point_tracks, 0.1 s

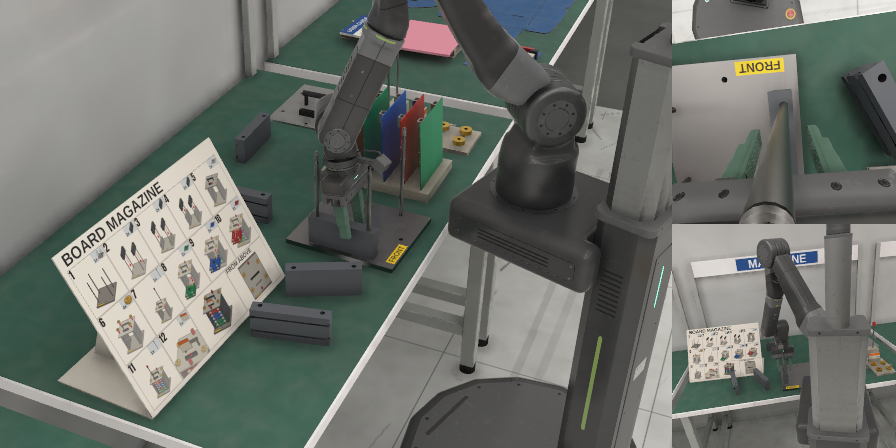R 31 1 1864, 14 86 49, -45 50 -74, 50. Base. Camera 1906, 0 -83 -55
0: (342.6, 168.1, 1.805)
1: (359.0, 214.5, 1.890)
2: (343.1, 232.8, 1.838)
base: (0.000, 0.000, 0.000)

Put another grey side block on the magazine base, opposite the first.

0: (342.6, 154.9, 1.789)
1: (359.1, 202.3, 1.874)
2: (343.0, 220.4, 1.822)
